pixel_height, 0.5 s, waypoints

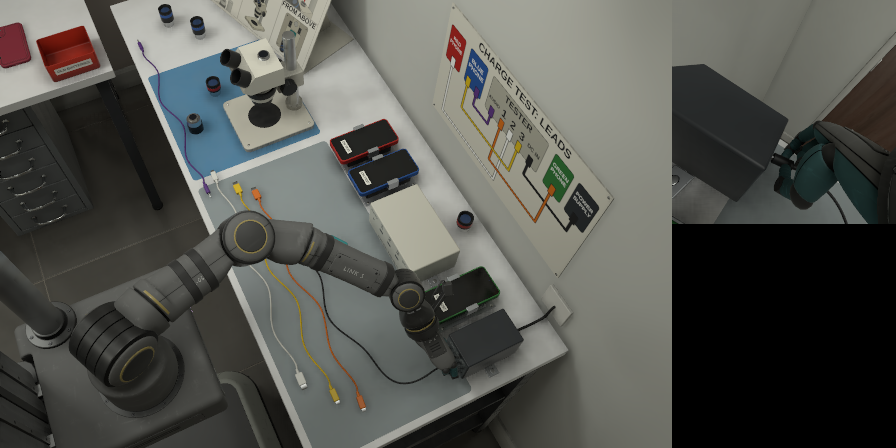R 223 1264 403, 25 97 6, 36 -3 -93, 0, tips 10 33 88, 16 49 91, 5 38 52. Base. Camera 1300, 0 87 50, 100 0 0

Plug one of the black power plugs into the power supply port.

R447357033500501500500t510524482i507475477m500500500 B500500500
